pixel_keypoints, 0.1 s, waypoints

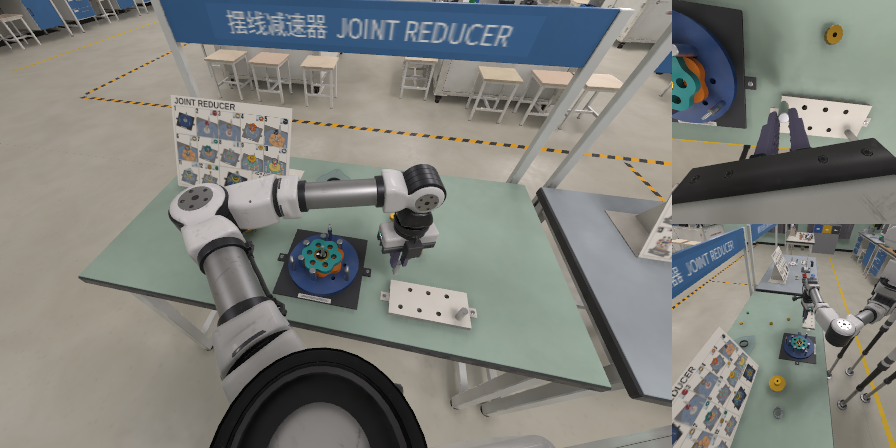R 148 87 605, 1 66 75, 99 -11 9, 15. Base. Head -9 49. Camera 1416, 0 -66 -75

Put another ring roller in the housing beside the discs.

R535486515526537514534535512 B500500500 E497500
